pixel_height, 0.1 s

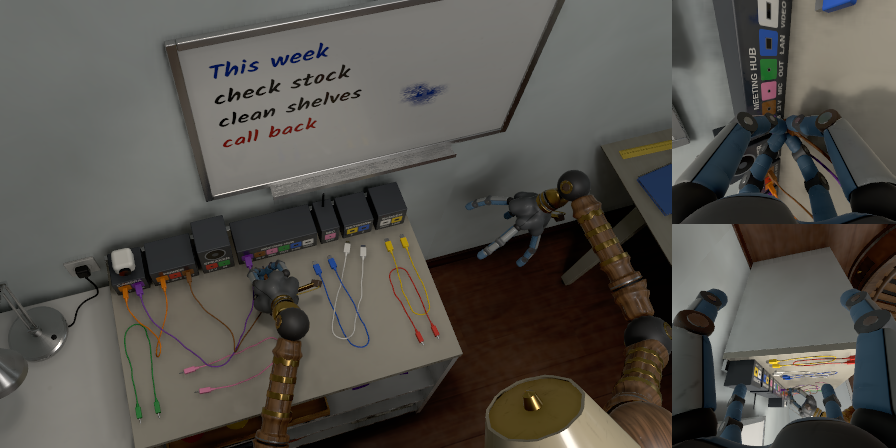R 532 1661 870, -50 86 -6, -52 -36 -77, 195, tips 0 -110 179, 109 0 179, 0 109 179, -109 0 179. L -128 1697 749, -30 60 74, 82 56 -12, 7, tips 0 17 177, 9 2 173, -2 -10 173, -17 -4 178. Base. Camera 1755, 4 88 47, 100 -4 0

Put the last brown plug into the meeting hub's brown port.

R495233094t500500500m500500500r500500500 L264270057500500500493t500491495i498498499m502502499r511511494 B500500500
